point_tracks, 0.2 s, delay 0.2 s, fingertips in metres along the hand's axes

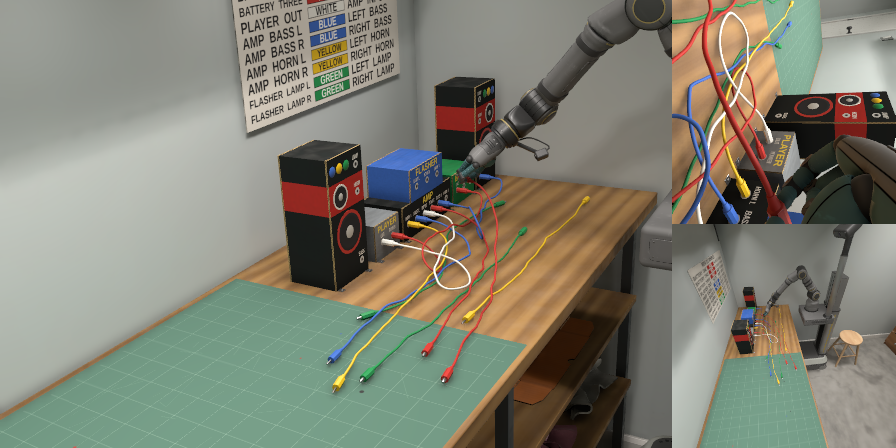R 270 -91 1712, -42 63 65, -70 23 -67, 3, tips 15 26 90, 16 46 92, 6 38 54. Base. Camera 664, -7 -93 -35
0: (493.8, 140.7, 1.633)
1: (465.9, 179.0, 1.720)
2: (459.3, 181.1, 1.704)
3 thumb: (0.015, 0.026, 0.090)
4 index: (0.016, 0.046, 0.092)
5 middle: (0.006, 0.038, 0.054)
base: (0.000, 0.000, 0.000)

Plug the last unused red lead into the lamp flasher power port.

0: (465.0, 137.6, 1.684)
1: (444.8, 179.4, 1.766)
2: (440.8, 182.9, 1.751)
3 thumb: (0.015, 0.033, 0.087)
4 index: (0.017, 0.040, 0.088)
